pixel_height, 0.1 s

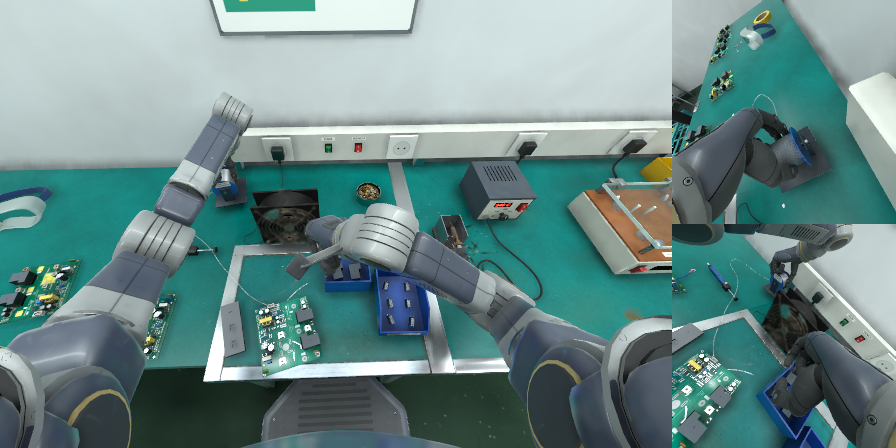R -33 472 247, -12 99 -7, -47 1 88, 9, tips 17 30 107, 18 64 108, 7 44 74, -10 40 66, -22 39 59. L -316 528 530, 7 99 15, 97 -10 20, 41, tips 14 -17 124, 24 -74 125, 6 -74 125, -10 -43 56, -22 -42 51. Base. Head -2 54. Camera 605, 0 81 58, 100 0 0

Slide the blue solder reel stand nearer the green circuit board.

R319259134500500500499t500499500i500500500m500500500r500500500l500500500 L216173100500502501485t505459485i498522494m499522492r500500500l501501501 B500500500
